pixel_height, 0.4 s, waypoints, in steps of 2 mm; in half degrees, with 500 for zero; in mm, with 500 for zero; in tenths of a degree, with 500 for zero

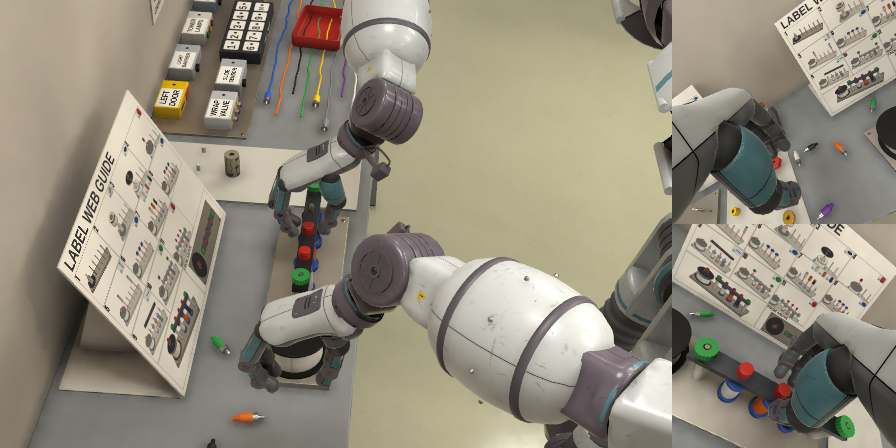R -21 1117 1243, 0 100 0, -100 0 10, 29, tips 22 33 153, 34 83 154, 9 82 154. L -26 1014 841, 0 100 1, 100 0 -8, 44, tips 21 -26 153, 30 -90 155, 6 -90 154. Base. Camera 2088, 1 67 74, 100 -2 0

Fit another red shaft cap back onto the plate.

R307222487500500500499t500501500i500500500m500501500 L297372537t500501500i500501500m500500500 B500500500
